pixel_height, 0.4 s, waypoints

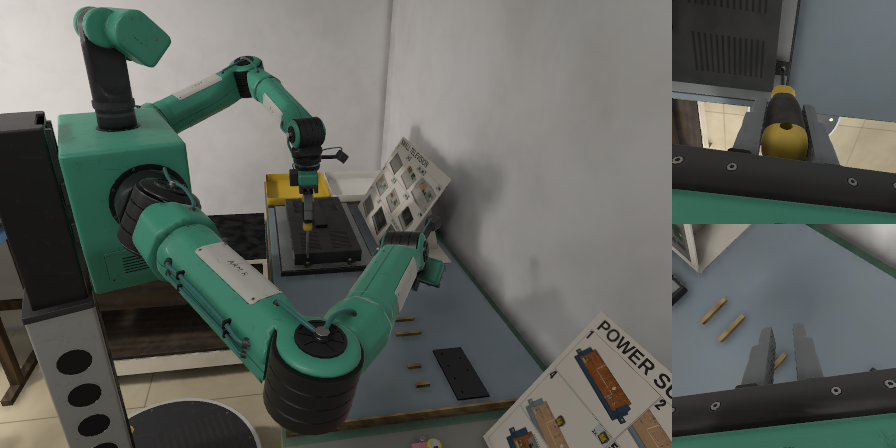R 209 546 829, 36 70 62, 86 0 -51, 18. L -61 486 1042, 1 100 0, 12 0 -99, 32. Base. Camera 684, 1 45 89, 100 -3 0

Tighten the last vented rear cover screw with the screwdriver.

R422278138 L306212195500610500468 B500500500
